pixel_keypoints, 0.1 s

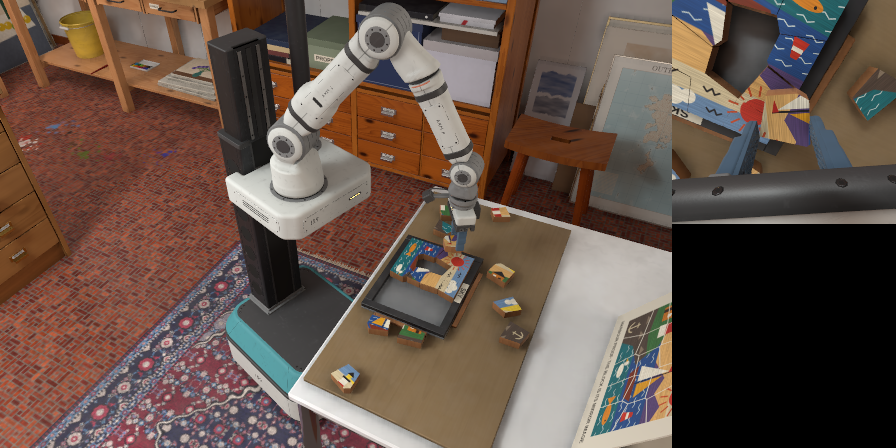R 321 39 1457, 5 76 65, -4 -65 76, 49. Base. Camera 1078, -4 -76 -65

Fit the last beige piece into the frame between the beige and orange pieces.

R618476492620539497608520488 B500500500
